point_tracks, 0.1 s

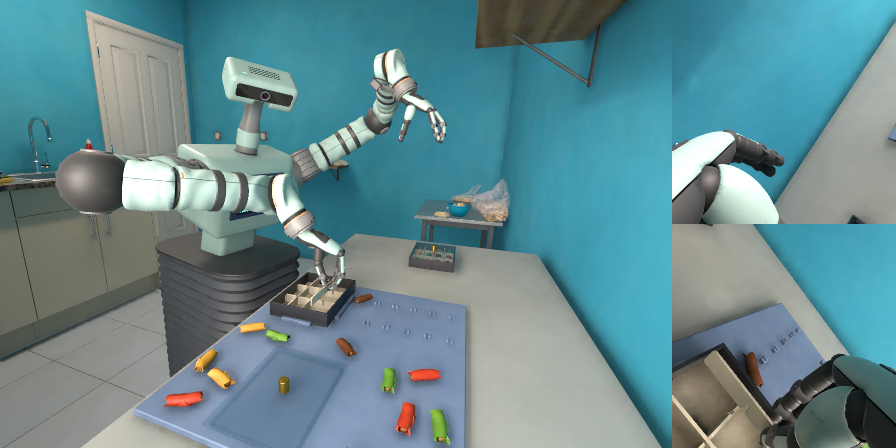R -14 118 656, 0 98 18, 96 5 -27, 0, tips 13 33 105, 18 45 106, 4 44 106. L 209 -214 819, -2 97 24, -82 -15 55, 81, tips 13 10 103, 18 -89 104, 3 -90 105. Camera 329, 2 -97 -24
0: (327.4, 223.0, 0.635)
1: (323.1, 281.4, 0.659)
2: (332.6, 282.3, 0.653)
3: (0.013, 0.033, 0.105)
4: (0.018, 0.045, 0.106)
5: (0.004, 0.044, 0.106)
10: (422.4, 86.2, 0.790)
11: (399.9, 137.4, 0.846)
12: (438.6, 137.5, 0.791)
13: (0.013, 0.010, 0.103)
14: (0.018, -0.089, 0.104)
15: (0.003, -0.090, 0.105)

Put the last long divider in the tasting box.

0: (327.0, 224.5, 0.636)
1: (323.3, 283.0, 0.659)
2: (332.9, 283.7, 0.654)
3: (0.012, 0.040, 0.103)
4: (0.017, 0.041, 0.104)
5: (0.004, 0.041, 0.105)
10: (422.3, 86.3, 0.790)
11: (399.9, 137.5, 0.846)
12: (438.6, 137.6, 0.791)
